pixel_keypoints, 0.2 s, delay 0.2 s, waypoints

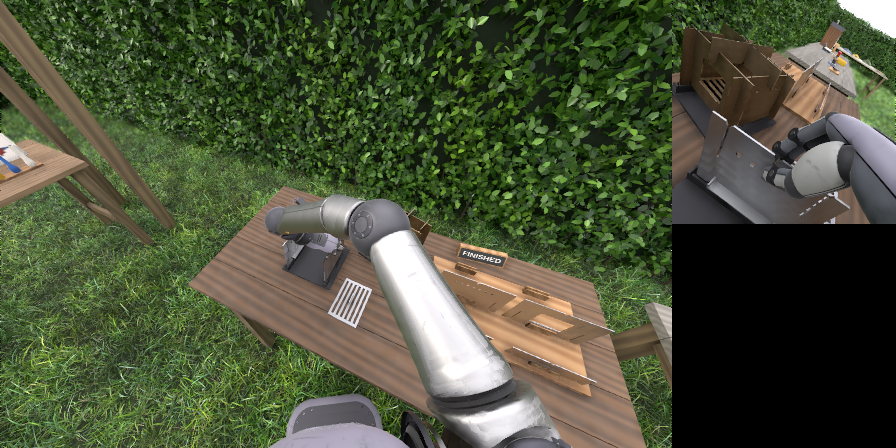R -3 69 677, 24 38 89, 92 21 -34, 0, tips 13 31 104, 20 44 105, 7 43 105, -9 36 47. Base. Camera 1497, 0 -66 -75

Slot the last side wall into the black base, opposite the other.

R486509490494528494502532489t500498500i500504500m500504500r500500500 B500500500
